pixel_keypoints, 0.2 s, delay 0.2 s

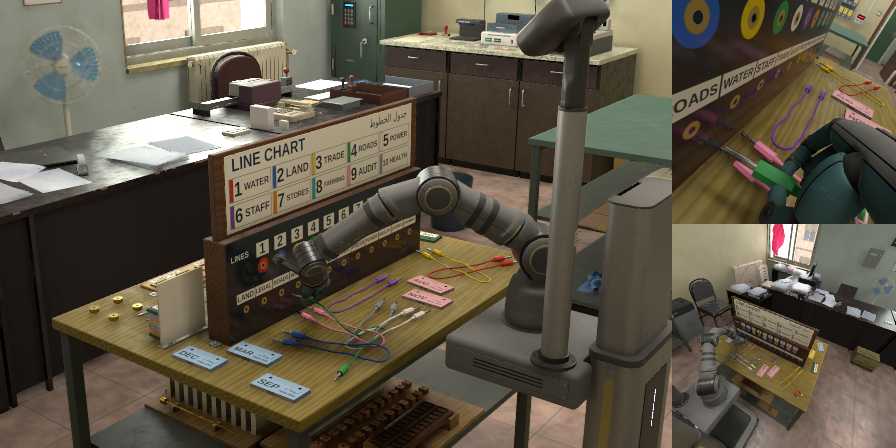R -63 188 2160, -31 79 53, 60 -27 75, 2, tips 15 29 90, 15 49 91, 5 38 53. Base. Camera 942, -1 -95 -32

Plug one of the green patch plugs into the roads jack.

R484558504467617506470614503t504524482i506476480m500500500 B500500500
